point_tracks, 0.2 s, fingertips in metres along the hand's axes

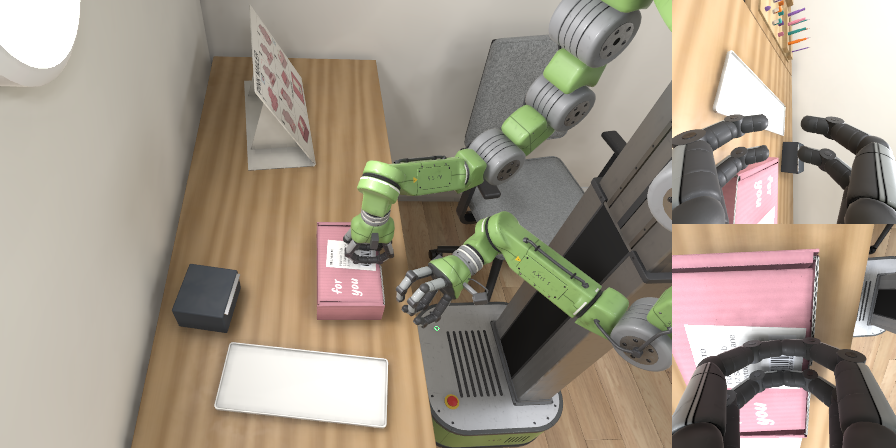R 72 76 1110, -6 62 78, 100 2 6, 0, tips 18 -6 129, 18 3 129, -18 4 129, -18 -6 130. L 136 173 929, -78 61 -15, -32 -59 -74, 31, tips 18 23 131, 18 -23 131, -18 -23 130, -18 23 131. Base. Camera 976, 5 -62 -79
0: (372.1, 223.8, 1.016)
1: (361.7, 255.4, 1.110)
2: (370.2, 255.6, 1.111)
3 thumb: (0.018, -0.006, 0.129)
4 index: (0.018, 0.003, 0.129)
5 middle: (-0.018, 0.004, 0.129)
6 ring: (-0.018, -0.006, 0.130)
10: (449.9, 273.3, 0.947)
11: (401.5, 305.8, 0.910)
12: (407.0, 317.4, 0.948)
13 thumb: (0.018, 0.023, 0.131)
14 index: (0.018, -0.023, 0.131)
15 middle: (-0.018, -0.023, 0.130)
16 ring: (-0.018, 0.023, 0.131)
base: (0.000, 0.000, 0.000)

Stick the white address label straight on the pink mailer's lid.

0: (377.8, 218.5, 1.005)
1: (367.4, 250.7, 1.099)
2: (376.0, 250.8, 1.100)
3 thumb: (0.018, 0.001, 0.123)
4 index: (0.018, -0.012, 0.117)
5 middle: (-0.018, -0.011, 0.117)
6 ring: (-0.018, 0.011, 0.118)
10: (449.8, 273.3, 0.947)
11: (400.7, 304.4, 0.906)
12: (407.5, 318.8, 0.952)
13 thumb: (0.018, 0.032, 0.131)
14 index: (0.018, -0.032, 0.131)
15 middle: (-0.018, -0.032, 0.130)
16 ring: (-0.018, 0.032, 0.131)
